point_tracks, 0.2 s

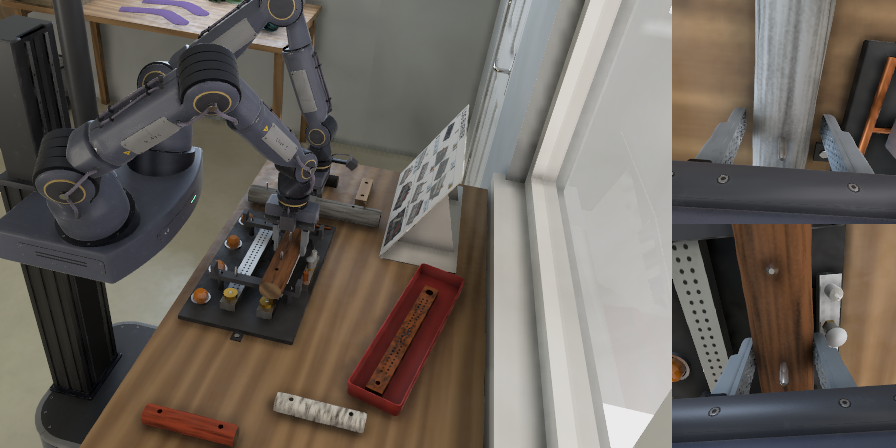R -104 53 1350, -10 81 58, 97 20 -11, 50. L -58 -51 1598, -10 81 58, -21 55 -81, 68. Base. Camera 910, 9 -81 -58
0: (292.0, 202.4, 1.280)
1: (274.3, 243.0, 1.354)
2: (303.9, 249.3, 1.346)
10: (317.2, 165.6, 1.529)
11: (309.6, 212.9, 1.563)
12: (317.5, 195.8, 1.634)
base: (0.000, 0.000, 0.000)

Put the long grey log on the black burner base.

0: (292.0, 202.9, 1.279)
1: (276.5, 243.6, 1.353)
2: (301.8, 249.1, 1.346)
10: (317.1, 165.7, 1.529)
11: (311.4, 208.9, 1.579)
12: (315.6, 199.6, 1.618)
